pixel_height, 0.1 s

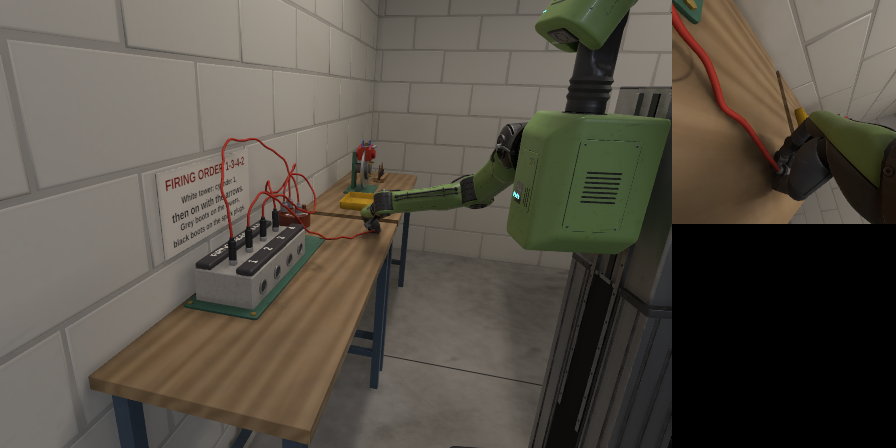R 159 497 1440, 32 83 46, -56 -23 80, 10, tips 14 30 124, 26 47 124, 7 62 124, -10 41 57. Base. Camera 516, 1 32 95, 100 -3 0

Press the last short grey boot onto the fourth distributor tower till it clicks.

R374229014499500499491t504530488i493488494m499487495r500500499 B500500500
